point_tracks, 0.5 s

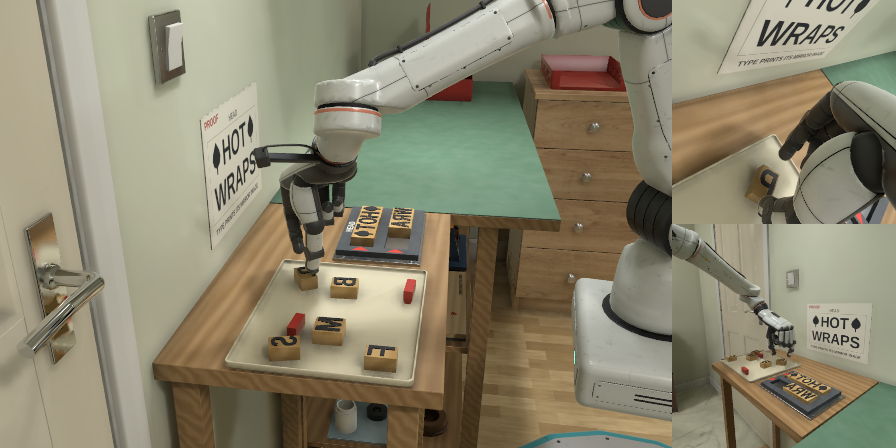R -50 44 1059, 0 92 40, -34 -37 86, 30, tips 21 31 177, 21 102 179, 8 62 105, -14 57 94, -30 55 84. Base. Camera 1320, -1 -92 -39
0: (302.3, 179.7, 1.011)
1: (308.7, 257.0, 1.037)
2: (299.3, 244.3, 1.080)
3: (0.021, 0.031, 0.177)
4: (0.021, 0.102, 0.179)
5: (0.008, 0.062, 0.105)
6: (-0.014, 0.057, 0.094)
7: (-0.030, 0.055, 0.084)
base: (0.000, 0.000, 0.000)

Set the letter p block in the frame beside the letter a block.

0: (302.6, 190.0, 1.015)
1: (308.9, 266.7, 1.041)
2: (300.1, 253.6, 1.084)
6: (-0.014, 0.057, 0.093)
7: (-0.029, 0.055, 0.084)
